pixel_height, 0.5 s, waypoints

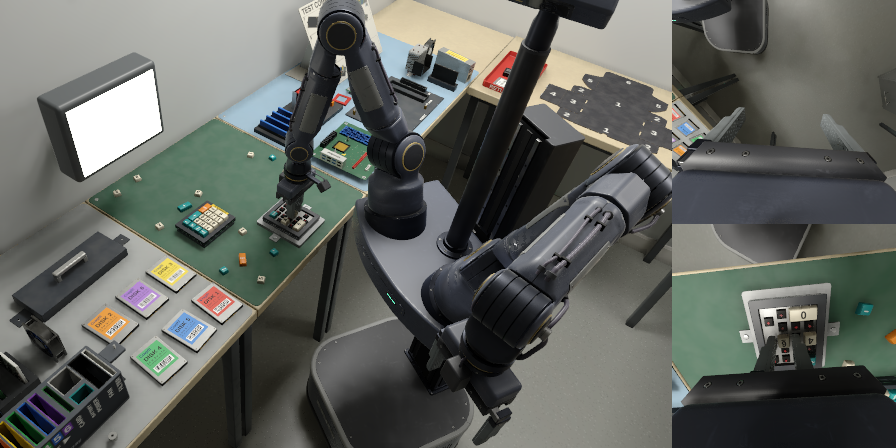R 2 1009 1028, 0 100 1, -54 1 -84, 22. L 255 696 353, 0 100 0, 42 0 -91, 110. Base. Camera 1054, 8 71 70, 99 -11 0

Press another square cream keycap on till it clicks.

R293206056500500500500 L456397358 B500500500
